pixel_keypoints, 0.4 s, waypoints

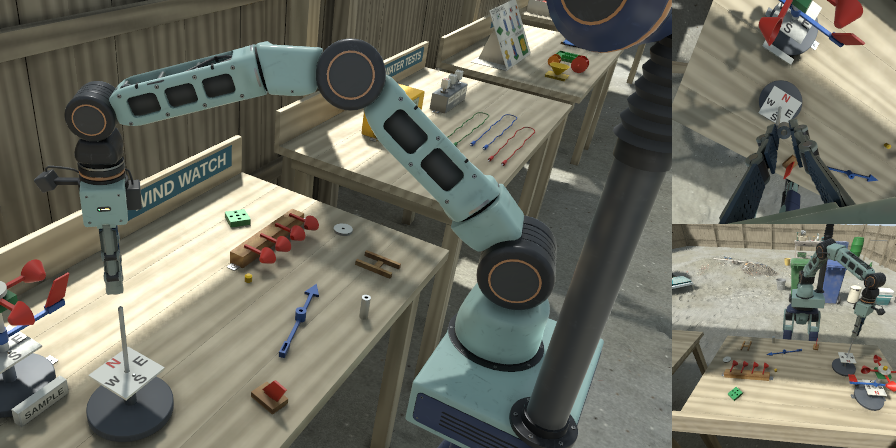R -354 84 1020, -9 85 52, -28 -52 81, 19. Base. Camera 919, 9 -85 -52

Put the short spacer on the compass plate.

R269490500276595504276579496 B500500500
